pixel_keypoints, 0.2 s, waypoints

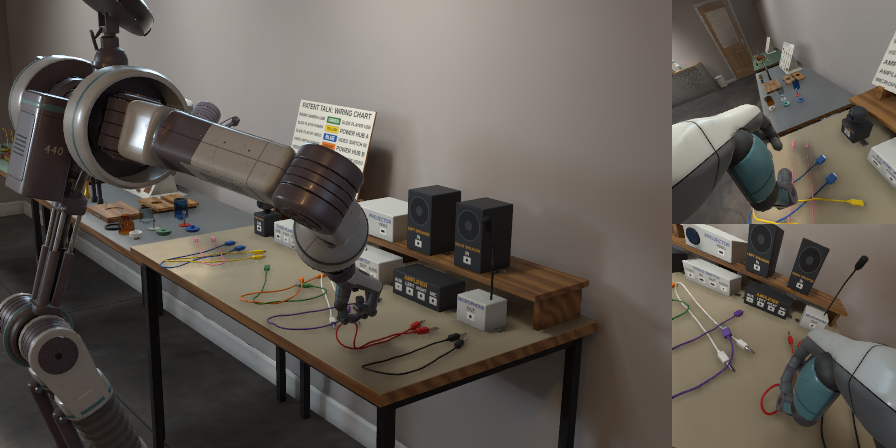R 43 225 1913, -11 90 42, 84 -14 52, 0, tips 24 50 134, 28 65 137, 9 56 78. L -382 -127 2550, 20 90 39, 59 21 -78, 20, tips 24 -30 134, 25 -87 135, 8 -54 93. Base. Camera 1571, 0 -97 -26

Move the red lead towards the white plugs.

R521583499511652499518650499t502514492i503485490m500500500 L365383500379439499371435502t500500500i500500500m500500500 B500500500
